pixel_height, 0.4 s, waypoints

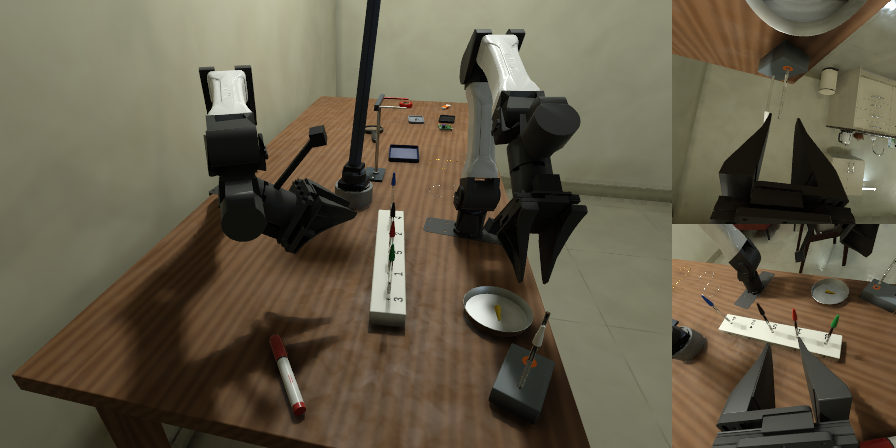R 15 312 568, 80 55 23, 28 -1 -96, 36. L 280 352 438, -8 56 -82, 100 0 -9, 32. Camera 483, 0 52 86, 100 1 0

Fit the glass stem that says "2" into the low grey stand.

done
